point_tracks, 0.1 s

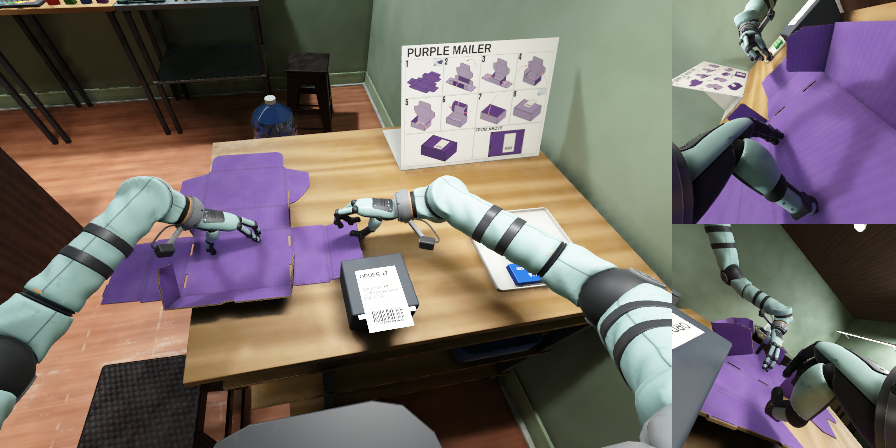R 18 15 627, -60 56 58, -80 -48 -36, 9, tips 15 25 91, 14 56 91, 5 36 62. L -223 45 666, 1 61 79, -93 30 -23, 81, tips 13 7 102, 17 -89 104, 3 -90 105. Base. Head -10 46. Camera 1387, 2 -62 -78
0: (383.8, 194.7, 0.557)
1: (349.1, 233.4, 0.632)
2: (338.1, 226.8, 0.621)
3: (0.015, 0.025, 0.091)
4: (0.014, 0.056, 0.091)
5: (0.005, 0.036, 0.062)
10: (216.4, 208.2, 0.571)
11: (210.3, 250.9, 0.655)
12: (256.2, 236.3, 0.678)
13: (0.013, 0.007, 0.102)
14: (0.017, -0.089, 0.104)
15: (0.003, -0.090, 0.105)
base: (0.000, 0.000, 0.000)
head: (-0.173, 0.802)

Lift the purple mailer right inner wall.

0: (395.1, 201.5, 0.577)
1: (360.4, 238.5, 0.651)
2: (349.5, 231.9, 0.640)
3: (0.015, 0.023, 0.091)
4: (0.014, 0.055, 0.091)
10: (218.6, 211.0, 0.579)
11: (211.3, 253.3, 0.662)
12: (256.8, 239.1, 0.686)
13: (0.013, 0.006, 0.103)
14: (0.018, -0.089, 0.104)
15: (0.002, -0.090, 0.106)
